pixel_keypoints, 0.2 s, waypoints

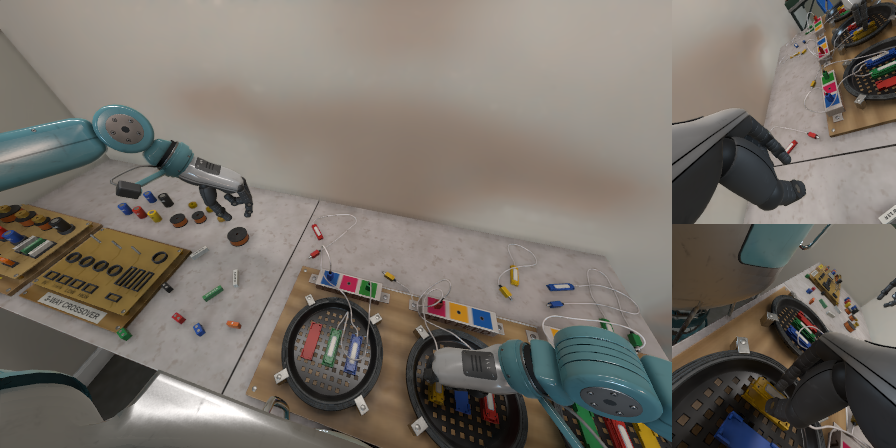R 187 281 402, 1 67 74, -96 -20 19, 4, tips 15 34 124, 16 61 126, 7 45 63. L -220 -22 498, 0 67 74, -97 19 -16, 14, tips 15 -26 124, 15 -67 126, 6 -44 74. Base. Head 16 48. Camera 524, 0 -67 -74

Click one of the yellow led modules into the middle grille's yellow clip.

R630711513607734511596728508t501511497i502489496m500500500 L379415500395486501407482499t500500499i501500499m500500500 E499500
